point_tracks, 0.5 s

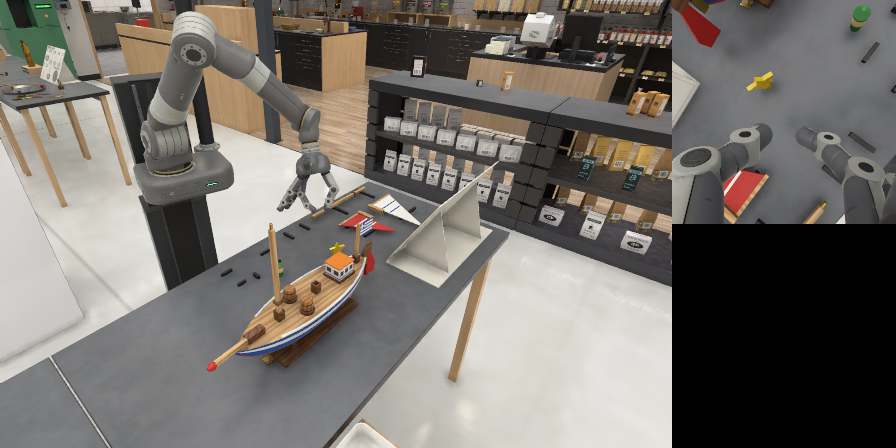R -55 -60 1275, 15 97 17, -97 11 21, 24, tips 0 -24 176, 30 124 157, 0 22 178, -30 123 159. Base. Camera 776, 1 -85 -53
0: (312.7, 168.4, 1.254)
1: (324.9, 203.9, 1.270)
2: (312.2, 205.5, 1.279)
3: (0.000, -0.024, 0.176)
4: (0.030, 0.124, 0.157)
5: (0.000, 0.022, 0.178)
6: (-0.030, 0.123, 0.159)
base: (0.000, 0.000, 0.000)

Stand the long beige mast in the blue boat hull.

0: (325.7, 162.6, 1.336)
1: (334.4, 195.8, 1.373)
2: (323.2, 195.2, 1.390)
6: (-0.030, 0.126, 0.155)
